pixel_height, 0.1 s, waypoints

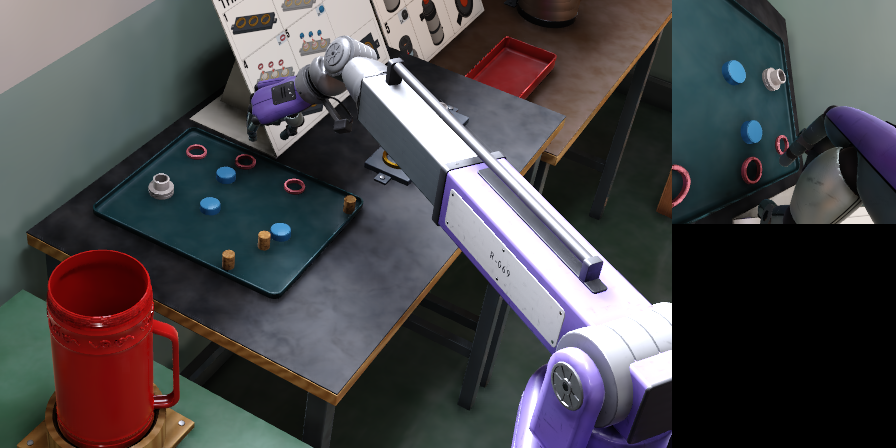R -5 1115 1552, -6 90 43, -98 2 -19, 19, tips 15 21 122, 15 74 123, 6 36 87, -9 31 79, -18 33 70. Base. Camera 1200, 6 64 76, 100 -10 0

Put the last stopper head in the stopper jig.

R248138085500497500499t500500500i499499500m500500499r500500499l500500500 B501499500
